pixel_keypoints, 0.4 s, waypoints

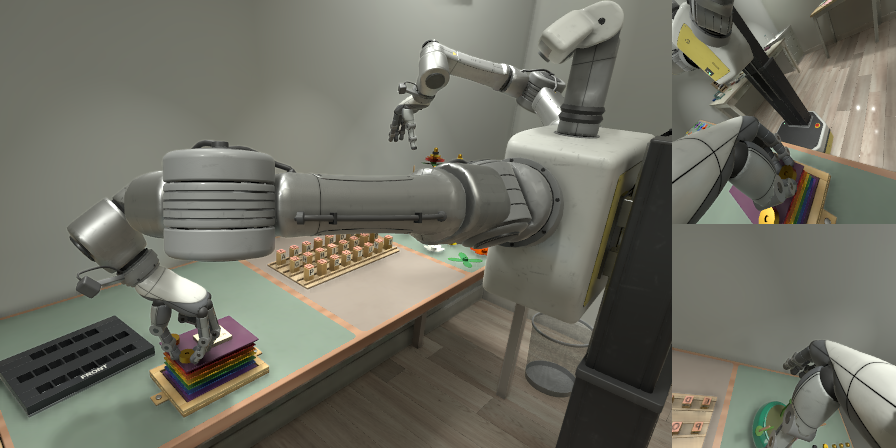R 198 -247 1356, -5 93 37, -31 -36 88, 104, tips 9 -10 133, 25 112 135, 7 113 135, -11 113 131. L -244 210 743, -5 93 37, -99 -1 -10, 15, tips 16 -34 134, 26 -65 135, 4 -65 135, -11 -46 60. Base. Camera 569, 5 -93 -36

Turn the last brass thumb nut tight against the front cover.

R569314500574382500556370500 L346593501346688504358690498t500469487i497515494m501515492r500500501 B500500500
